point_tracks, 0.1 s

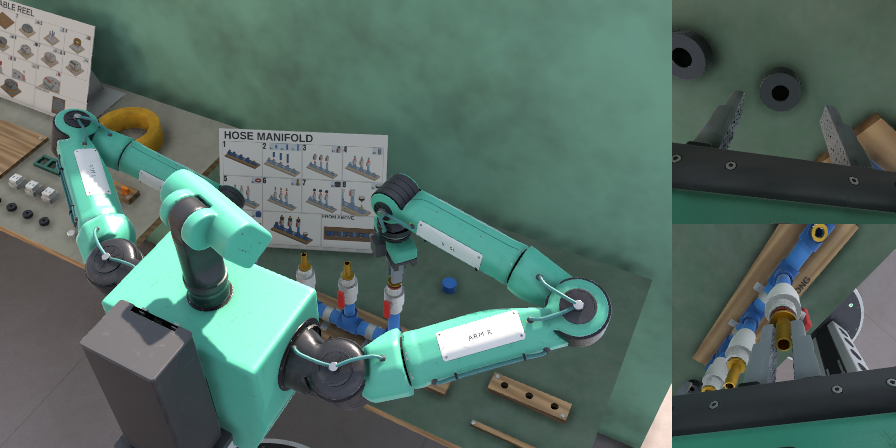R 117 99 1541, 4 70 72, 32 67 -67, 14. L -240 104 1865, 4 70 71, 100 -3 -3, 72. Base. Camera 1443, -5 -70 -71
0: (394.1, 231.0, 1.455)
1: (390.2, 266.1, 1.552)
2: (396.5, 278.2, 1.529)
10: (229.5, 231.8, 1.779)
11: (255.0, 265.3, 1.864)
12: (217.4, 266.3, 1.866)
base: (0.000, 0.000, 0.000)

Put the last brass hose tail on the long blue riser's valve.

0: (394.2, 233.9, 1.461)
1: (391.5, 271.2, 1.554)
2: (395.2, 278.3, 1.540)
10: (229.6, 231.8, 1.780)
11: (255.0, 265.4, 1.864)
12: (217.5, 266.3, 1.866)
